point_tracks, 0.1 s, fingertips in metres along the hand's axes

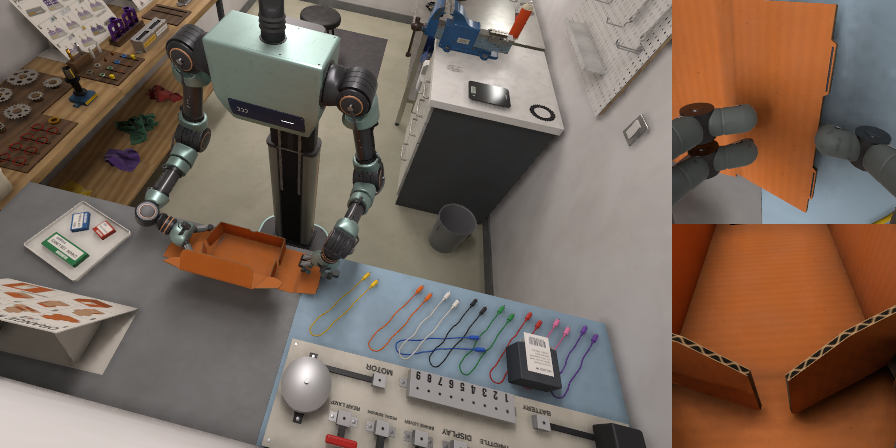R -418 87 1152, 80 51 33, -26 78 -57, 126, tips 0 -92 136, 12 76 144, -12 76 146. L -70 164 1132, -34 47 81, 91 38 16, 33, tips 0 27 130, 12 -23 130, -12 -23 130. Base. Camera 1914, 10 -55 -83
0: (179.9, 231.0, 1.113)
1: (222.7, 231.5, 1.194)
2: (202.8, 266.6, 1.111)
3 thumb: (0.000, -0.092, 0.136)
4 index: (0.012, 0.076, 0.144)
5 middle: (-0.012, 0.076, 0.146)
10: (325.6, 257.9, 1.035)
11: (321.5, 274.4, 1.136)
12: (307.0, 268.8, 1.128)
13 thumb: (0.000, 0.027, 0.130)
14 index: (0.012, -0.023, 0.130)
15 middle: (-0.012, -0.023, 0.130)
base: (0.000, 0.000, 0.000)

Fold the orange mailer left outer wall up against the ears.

0: (181.5, 231.8, 1.115)
1: (224.2, 231.9, 1.196)
2: (204.5, 267.3, 1.114)
3 thumb: (0.000, -0.068, 0.147)
4 index: (0.012, 0.050, 0.151)
5 middle: (-0.012, 0.062, 0.150)
10: (327.6, 256.8, 1.028)
11: (315.9, 271.2, 1.126)
12: (305.6, 266.3, 1.115)
13 thumb: (0.000, 0.013, 0.124)
14 index: (0.012, -0.023, 0.131)
